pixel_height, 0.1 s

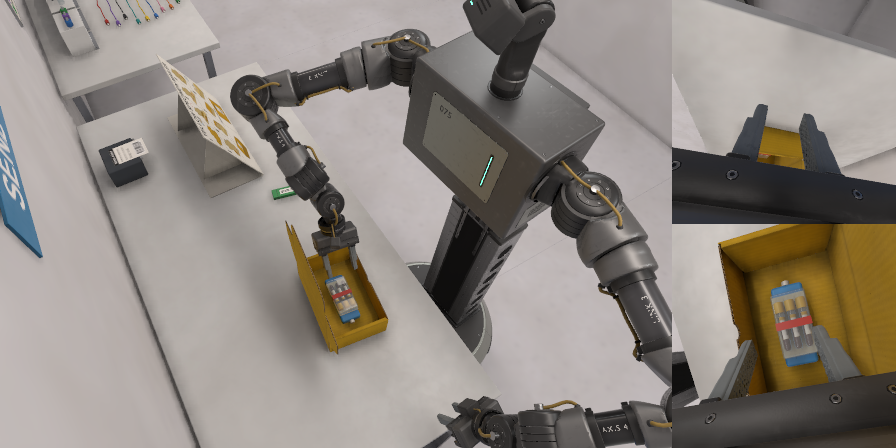R 15 1155 609, 18 87 -45, -93 1 -37, 60. L 256 1149 238, -35 87 36, -82 -9 -56, 35. Base. Camera 1289, 0 84 54, 100 0 0

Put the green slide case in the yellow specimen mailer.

R336246151507509497500 L449412141500500500500 B500500500
